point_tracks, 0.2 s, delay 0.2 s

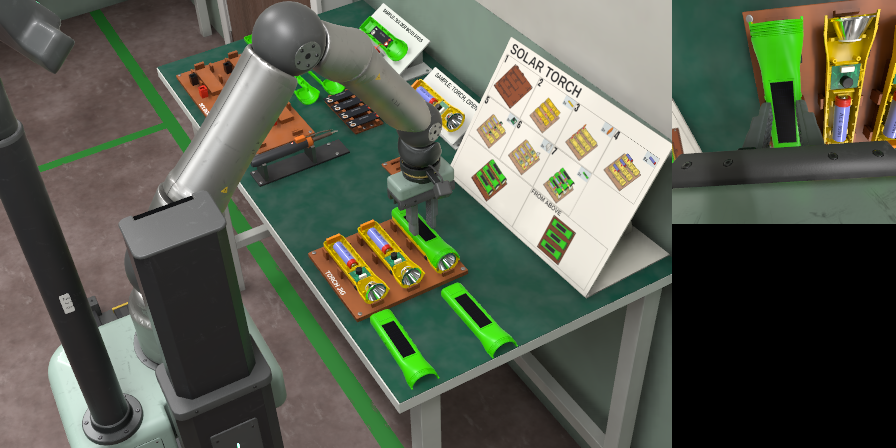R 157 0 1712, 9 75 66, -89 36 -29, 26. Camera 1206, -9 -75 -66
0: (419.6, 171.5, 1.633)
1: (432.2, 218.6, 1.718)
2: (410.5, 227.7, 1.705)

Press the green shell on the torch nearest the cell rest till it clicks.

0: (419.7, 177.1, 1.641)
1: (432.4, 223.8, 1.727)
2: (410.7, 232.8, 1.714)
